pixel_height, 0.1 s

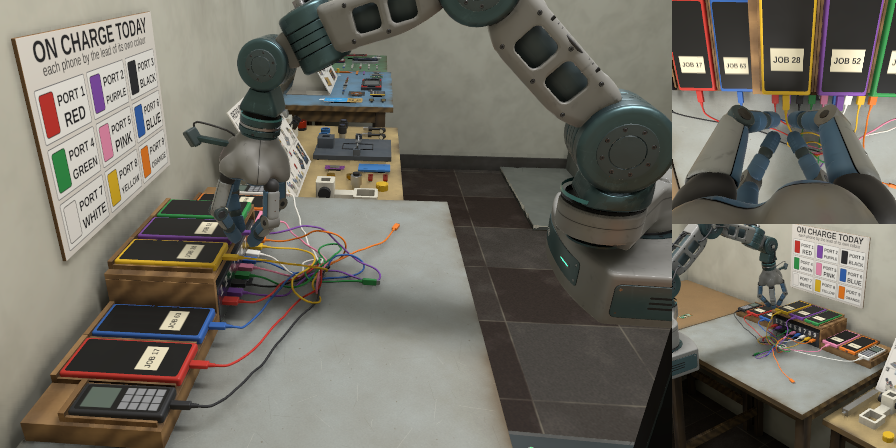R -139 378 784, -18 98 1, 74 12 66, 20, tips 0 -20 157, 20 0 157, 0 20 157, -20 0 158. Base. Camera 530, 0 42 91, 100 0 0

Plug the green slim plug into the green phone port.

R248228153500498499499t500502500i497500499m500498499r504500498 B500500500
